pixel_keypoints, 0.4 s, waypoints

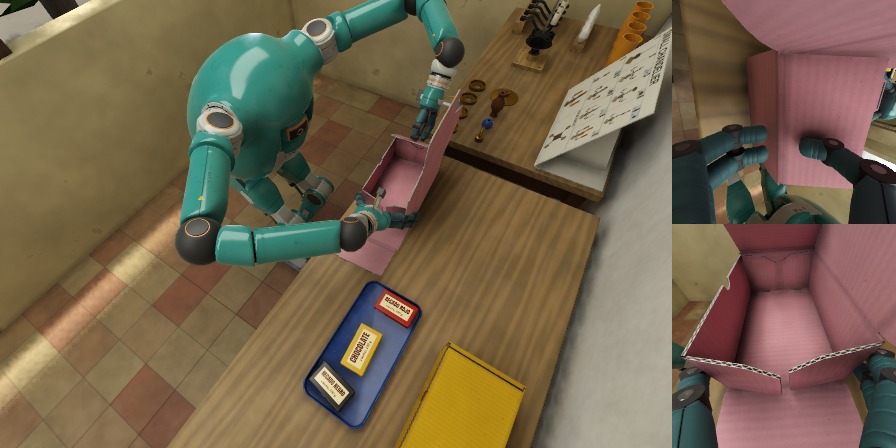R 138 -48 903, 46 -30 84, 86 41 -32, 126, tips 0 -83 141, 12 84 140, -12 82 141. L 234 -242 963, -26 86 43, -46 28 -84, 29, tips 0 23 129, 12 -23 130, -12 -23 131. Base. Camera 785, -6 -53 -84

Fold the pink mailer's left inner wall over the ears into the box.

R533490501526456501574487501t500508504i500490505m500494503 L590322481575386515582375511t500505503i500500500m500500500 B500500500
